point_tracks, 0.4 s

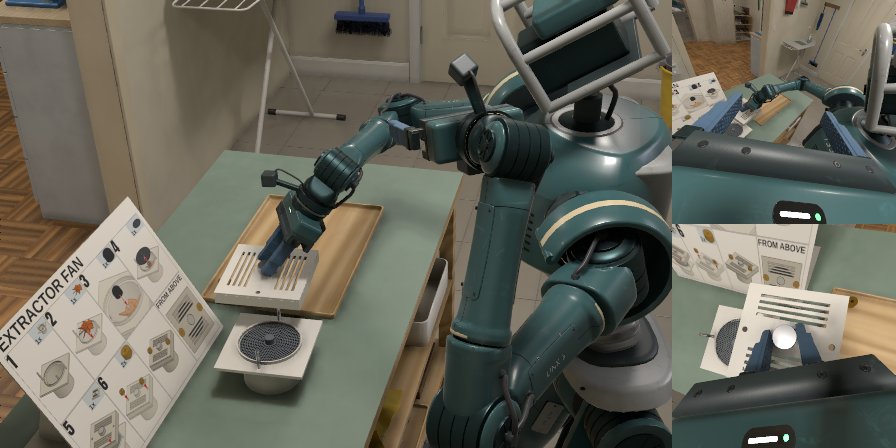R -119 66 1661, -58 75 33, -20 -52 83, 33. L 132 -128 1193, -27 -25 93, 96 -19 22, 110. Base. Camera 1091, -5 -85 -53
0: (305.5, 209.2, 1.622)
1: (268.7, 269.6, 1.640)
2: (264.4, 252.8, 1.683)
10: (479.7, 136.0, 1.081)
11: (488.5, 111.8, 1.207)
12: (391.6, 129.4, 1.179)
base: (0.000, 0.000, 0.000)

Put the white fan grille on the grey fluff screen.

0: (306.0, 227.0, 1.572)
1: (266.5, 283.4, 1.604)
2: (265.0, 276.5, 1.621)
10: (479.8, 136.0, 1.081)
11: (488.6, 111.7, 1.207)
12: (391.6, 129.4, 1.179)
